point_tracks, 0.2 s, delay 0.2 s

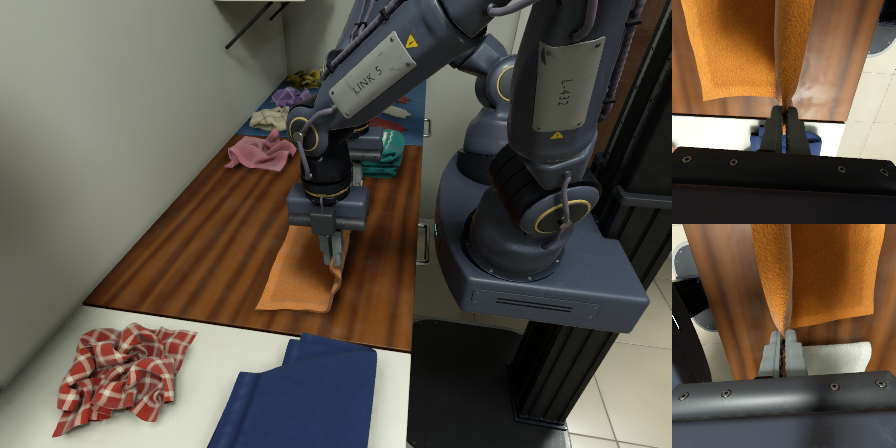R 35 -72 800, 6 80 60, -98 -7 20, 3. L -5 51 642, 6 80 60, 98 8 -20, 4. Base. Camera 1349, -3 -80 -61
0: (350.3, 129.8, 0.729)
1: (358.5, 187.1, 0.798)
2: (346.8, 186.4, 0.803)
10: (326.5, 191.3, 0.570)
11: (339.5, 255.9, 0.640)
12: (324.6, 254.5, 0.645)
base: (0.000, 0.000, 0.000)

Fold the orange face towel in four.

0: (315.1, 135.5, 0.744)
1: (335.8, 190.3, 0.807)
2: (325.2, 191.3, 0.814)
10: (284.0, 197.6, 0.586)
11: (313.2, 259.6, 0.649)
12: (299.8, 260.2, 0.656)
